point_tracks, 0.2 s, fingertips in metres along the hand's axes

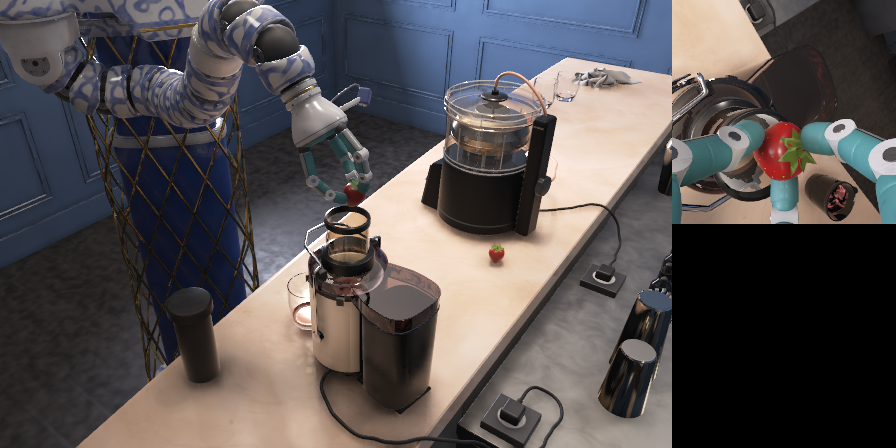R 26 -57 925, 49 86 14, -21 27 -94, 27, tips 0 -22 147, 17 10 147, -19 11 147. Camera 802, -2 -84 -54
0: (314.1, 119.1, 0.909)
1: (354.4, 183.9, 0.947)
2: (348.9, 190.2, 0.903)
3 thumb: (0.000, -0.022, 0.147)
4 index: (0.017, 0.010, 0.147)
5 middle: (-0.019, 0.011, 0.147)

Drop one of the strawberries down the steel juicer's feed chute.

0: (308.6, 124.7, 0.907)
1: (346.8, 191.2, 0.938)
2: (342.6, 195.7, 0.909)
3 thumb: (0.000, -0.017, 0.146)
4 index: (0.013, 0.008, 0.145)
5 middle: (-0.014, 0.008, 0.145)
